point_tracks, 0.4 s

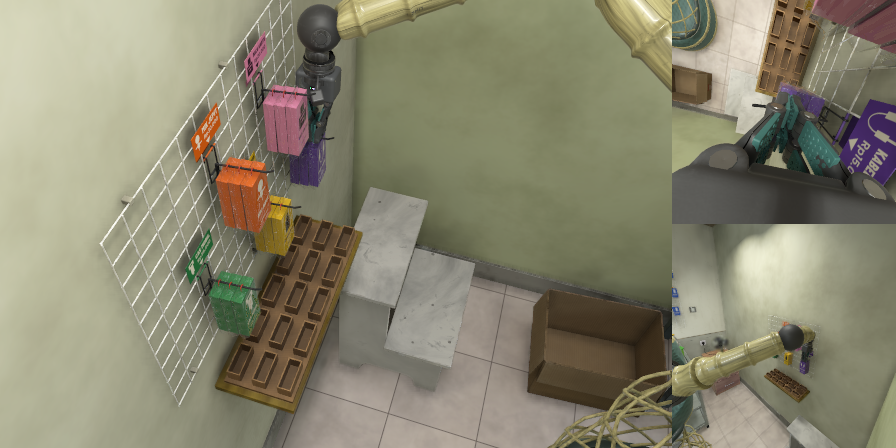R -41 -199 1348, -5 72 69, -95 -24 19, 0. Base. Camera 1301, 0 -63 -78
0: (317.4, 79.5, 1.265)
1: (320.4, 130.2, 1.346)
2: (311.4, 128.2, 1.350)
base: (0.000, 0.000, 0.000)

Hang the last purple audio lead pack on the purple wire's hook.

0: (317.7, 79.5, 1.265)
1: (324.0, 131.0, 1.345)
2: (308.4, 127.4, 1.351)
